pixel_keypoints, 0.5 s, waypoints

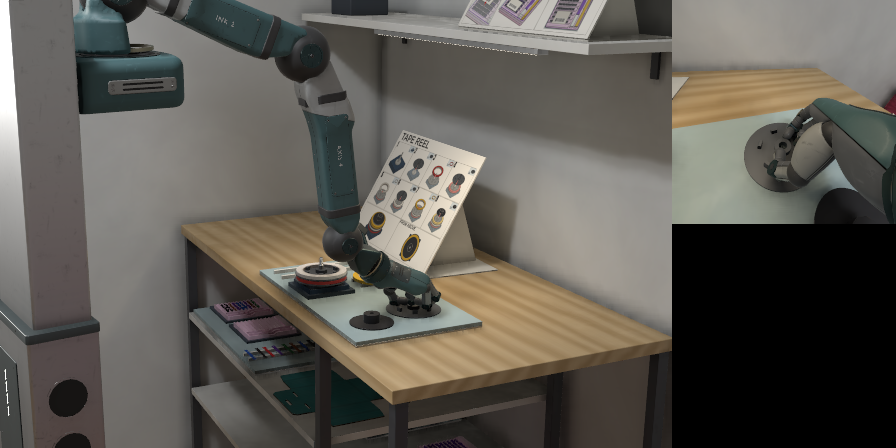R 155 165 2044, 14 66 74, 97 6 -24, 10, tips 18 29 107, 18 64 108, 6 44 69. Camera 675, 0 -97 -24

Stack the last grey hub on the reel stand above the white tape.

R571548497571605497582605498t500508497i502491496m500500495
